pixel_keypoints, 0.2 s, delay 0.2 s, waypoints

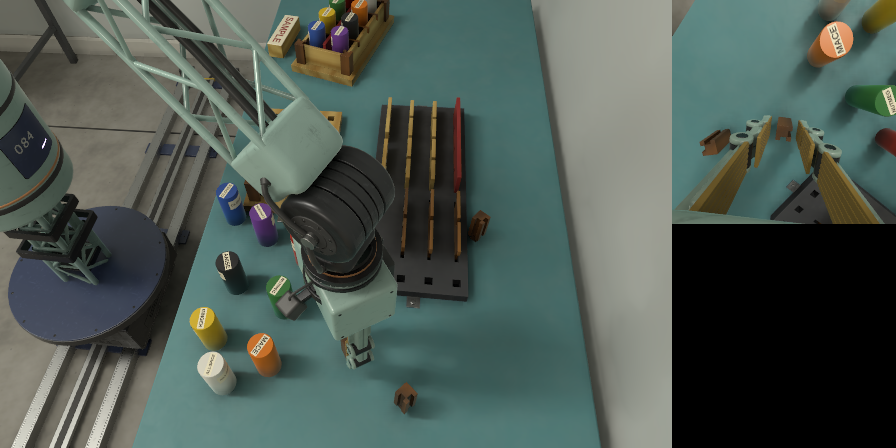R 20 175 768, 5 58 82, -42 -73 54, 42. Camera 775, -5 -57 -82

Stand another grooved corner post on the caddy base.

R509618500516684510508659488
